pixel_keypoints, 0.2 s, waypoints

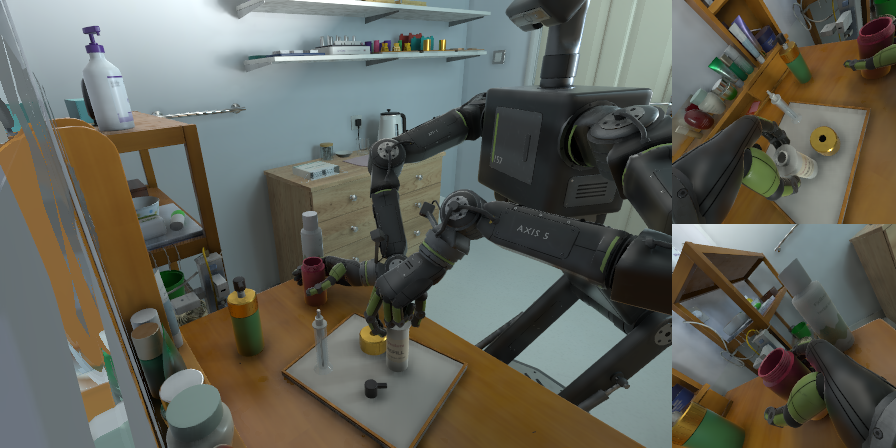R -73 137 838, -87 40 -29, -44 -33 84, 70, tips 15 5 124, 21 89 125, 4 90 125, -12 90 122, -28 92 108. L 107 173 621, 6 92 39, 98 -13 16, 47, tips 15 -15 124, 24 -77 125, 6 -77 125, -10 -40 66, -21 -39 60. Base. Camera 510, -5 -92 -39

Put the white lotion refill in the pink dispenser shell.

R507556495469601499457577491t500505500i500495500m500495500r500495500l500493501 L561557501576642500544650502t500496500i500505500m500505500r500499500l500500500 B500500500
